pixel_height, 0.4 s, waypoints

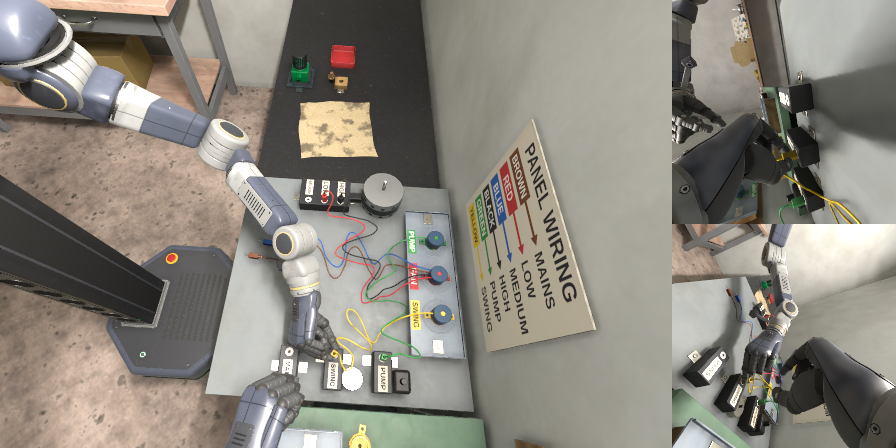R -51 576 -11, 55 78 29, -8 -30 95, 10, tips 15 29 124, 15 65 126, 6 43 74, -10 40 66, -21 39 59. L 12 696 66, 69 55 -47, 55 2 83, 0, tips 13 -38 123, 16 -59 126, 7 -45 63, -10 -43 56, -22 -42 51. Base. Camera 752, 3 89 45, 100 -3 0

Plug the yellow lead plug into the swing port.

R293394175500500500501t500500500i500500500m500500500r500500499l500500499 L330350051503500501500t501492497i502510497m500500500r500500500l500500500 B500500500
